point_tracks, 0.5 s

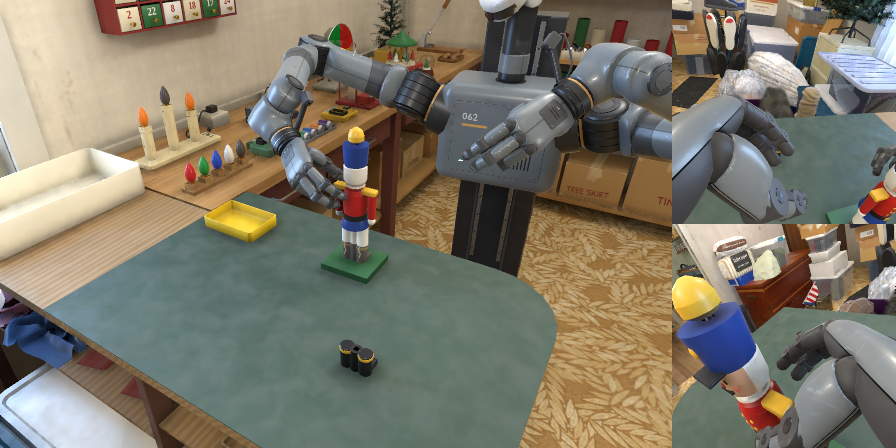R 8 -70 947, 81 56 17, -18 52 -84, 63, tips 17 7 123, 27 87 125, 6 86 125, -13 40 67. L 230 -115 775, -60 43 68, 52 -44 73, 36, tips 17 -21 124, 26 -73 125, 6 -73 125, -13 -40 67. Camera 604, -1 -86 -51
0: (288.3, 151.5, 0.926)
1: (342.4, 178.1, 0.982)
2: (335.1, 197.4, 0.912)
3: (0.017, 0.007, 0.123)
4: (0.027, 0.087, 0.125)
5: (0.006, 0.086, 0.125)
6: (-0.013, 0.040, 0.067)
10: (545.6, 106.8, 0.694)
11: (483.8, 145.5, 0.795)
12: (473.3, 156.9, 0.754)
13: (0.017, -0.021, 0.124)
14: (0.026, -0.073, 0.125)
15: (0.006, -0.073, 0.125)
16: (-0.013, -0.040, 0.067)

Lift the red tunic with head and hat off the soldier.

0: (300.8, 161.1, 0.934)
1: (353.4, 188.1, 0.985)
2: (347.8, 205.7, 0.924)
3: (0.017, 0.013, 0.123)
4: (0.027, 0.084, 0.125)
5: (0.006, 0.081, 0.125)
6: (-0.013, 0.040, 0.066)
10: (545.9, 106.8, 0.693)
11: (484.0, 145.5, 0.795)
12: (473.5, 156.9, 0.754)
